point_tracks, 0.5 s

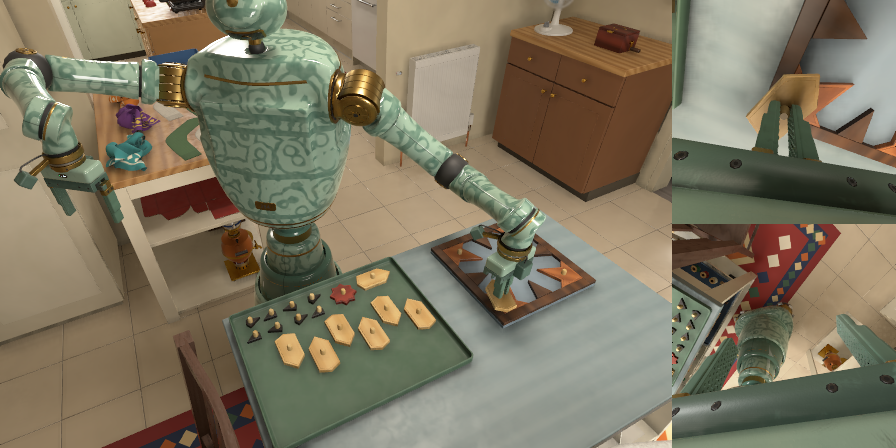R -511 -24 936, 4 77 63, -96 -13 23, 110. L 385 154 1037, 4 78 63, 81 -39 43, 11. Base. Camera 1670, -5 -77 -63
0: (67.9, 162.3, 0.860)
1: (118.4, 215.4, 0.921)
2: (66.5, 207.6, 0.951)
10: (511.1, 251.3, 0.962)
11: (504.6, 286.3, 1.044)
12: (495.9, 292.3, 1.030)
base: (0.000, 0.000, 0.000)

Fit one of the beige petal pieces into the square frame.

0: (67.9, 162.3, 0.860)
1: (118.5, 215.4, 0.921)
2: (66.5, 207.6, 0.951)
10: (535.5, 237.8, 1.008)
11: (526.4, 273.2, 1.087)
12: (520.9, 276.6, 1.080)
